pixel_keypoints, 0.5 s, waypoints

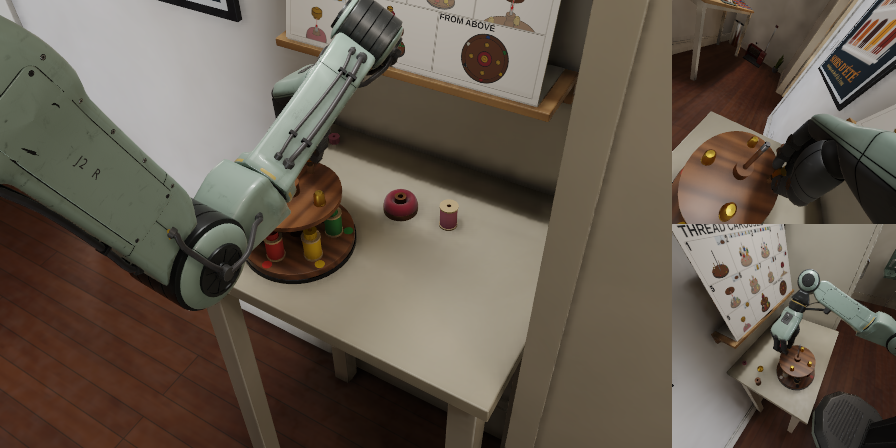R -42 -116 1046, 8 71 70, -68 -48 56, 8, tips 20 40 149, 31 68 150, 7 67 150, -13 51 67. Camera 800, -8 -71 -70

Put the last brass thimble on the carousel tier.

R464299509477401511469392506t501510497i499494498m500495498r500499501
